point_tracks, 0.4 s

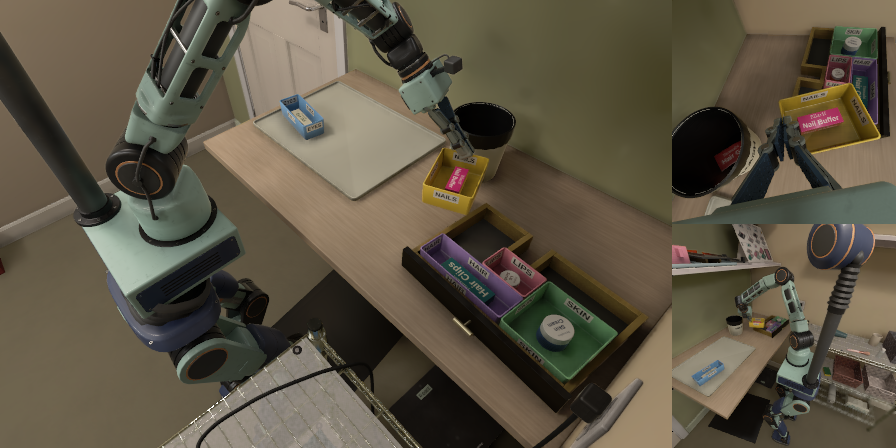R 266 -157 874, 59 75 31, -46 63 -62, 2. Base. Camera 712, -7 -68 -73
0: (433.3, 98.9, 0.836)
1: (464.6, 144.7, 0.881)
2: (461.7, 150.1, 0.867)
base: (0.000, 0.000, 0.000)

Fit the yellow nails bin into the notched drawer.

0: (474.1, 112.6, 0.804)
1: (501.1, 165.9, 0.834)
2: (495.9, 170.4, 0.825)
